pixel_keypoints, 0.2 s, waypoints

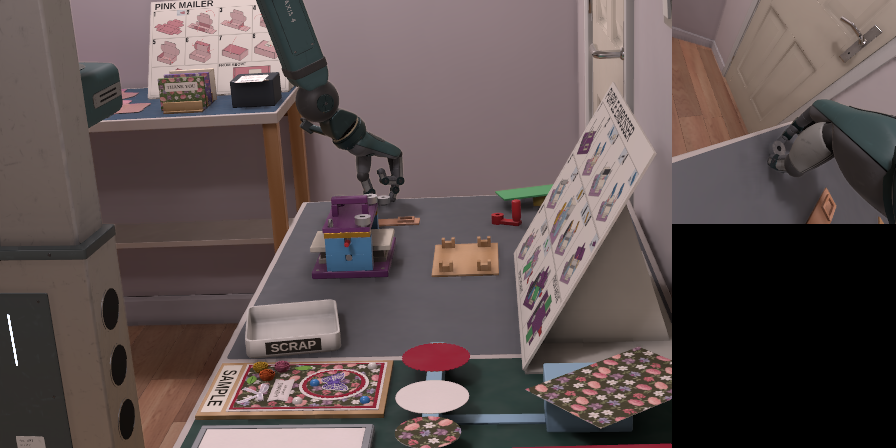R 89 -50 2067, 12 94 31, 90 -23 36, 10, tips 15 28 124, 16 63 125, 7 44 69. Base. Camera 591, -8 -95 -30

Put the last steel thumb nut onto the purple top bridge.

R540358499542454500551450498t501508498i501492498m500500497 B500500500
